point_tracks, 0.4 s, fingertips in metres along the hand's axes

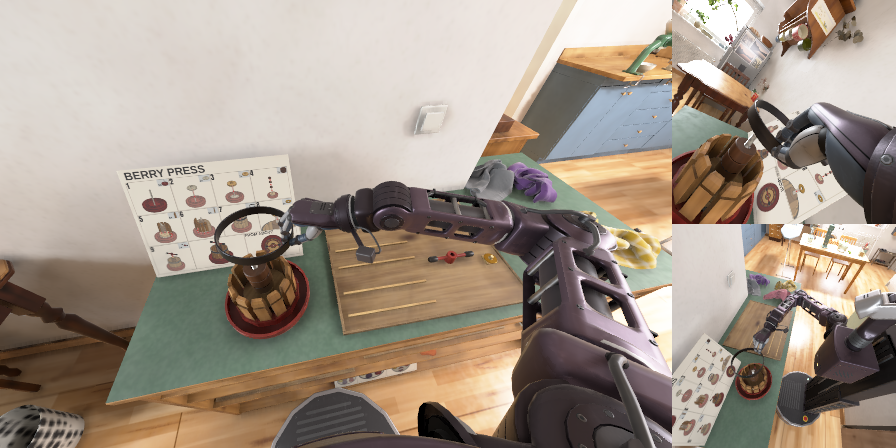R -89 30 435, -54 55 64, -83 -49 -28, 0, tips 14 34 104, 20 45 106, 4 43 104, -8 36 46, -19 35 43. Base. Camera 1383, 0 -68 -74
0: (319.6, 200.4, 0.358)
1: (293.5, 240.7, 0.438)
2: (284.4, 235.9, 0.432)
3 thumb: (0.014, 0.034, 0.104)
4 index: (0.020, 0.045, 0.106)
5 middle: (0.004, 0.043, 0.104)
6 ring: (-0.008, 0.036, 0.046)
7 little: (-0.019, 0.035, 0.043)
base: (0.000, 0.000, 0.000)

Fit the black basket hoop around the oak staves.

0: (315.2, 231.2, 0.404)
1: (291.6, 264.2, 0.480)
2: (283.2, 260.5, 0.474)
3 thumb: (0.017, 0.062, 0.089)
4 index: (0.016, 0.030, 0.099)
5 middle: (0.004, 0.030, 0.094)
7 little: (-0.018, 0.035, 0.042)
